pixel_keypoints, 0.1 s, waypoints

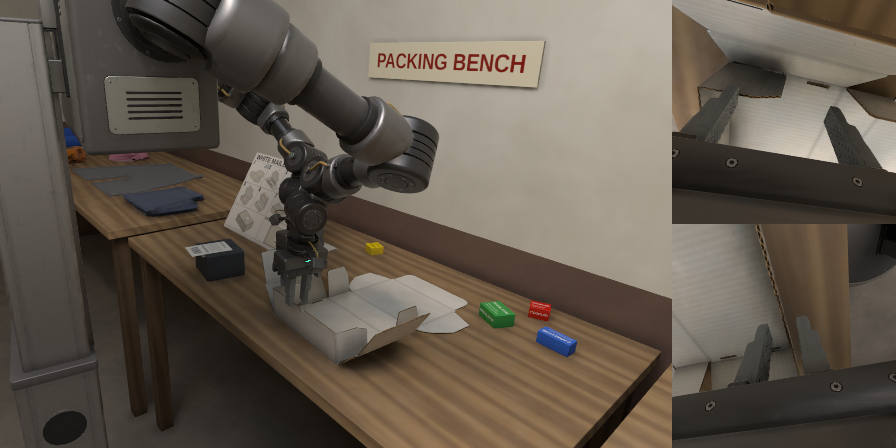R -87 163 1052, -12 90 42, -79 17 -58, 26. L -86 129 1177, 1 97 24, 79 -15 59, 87. Base. Camera 583, 4 -95 -32

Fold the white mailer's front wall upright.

R465557510469622509451630509 L461510501482572502444588499 B500500500
